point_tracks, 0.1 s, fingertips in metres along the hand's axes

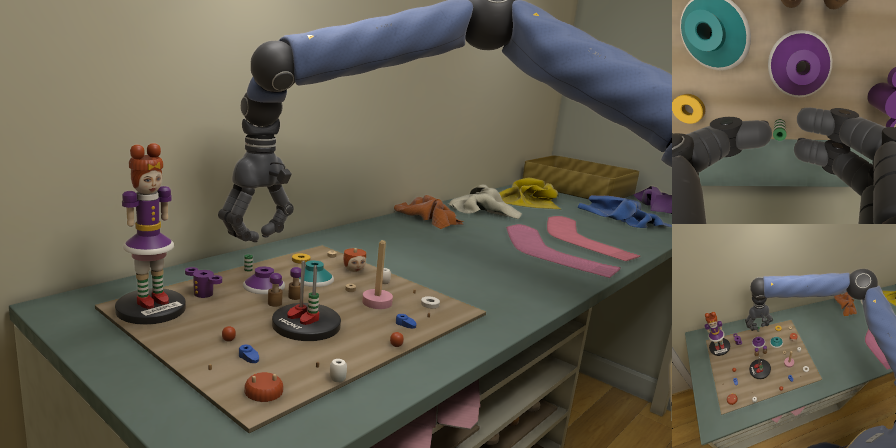R -160 27 1216, -7 96 28, -73 14 -66, 20, tips 0 -22 158, 15 20 160, -15 20 160. Camera 488, 6 -95 -30
0: (258.4, 178.5, 1.182)
1: (264.6, 234.5, 1.229)
2: (248.6, 237.6, 1.203)
3 thumb: (0.000, -0.022, 0.158)
4 index: (0.015, 0.020, 0.160)
5 middle: (-0.015, 0.020, 0.160)

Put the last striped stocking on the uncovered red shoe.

0: (252.4, 187.3, 1.211)
1: (258.7, 241.5, 1.259)
2: (242.4, 244.5, 1.234)
